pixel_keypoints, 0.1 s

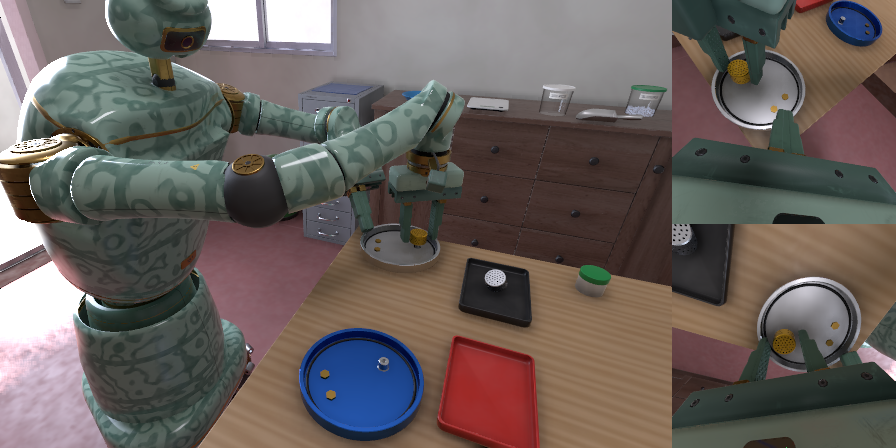R 146 16 672, 0 88 48, -98 9 -15, 41. L 56 1 701, 26 93 -26, -94 17 -30, 0. Camera 373, 1 -87 -49

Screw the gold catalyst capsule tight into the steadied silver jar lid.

R590417501592505520571521481 L513419503523508505536504507
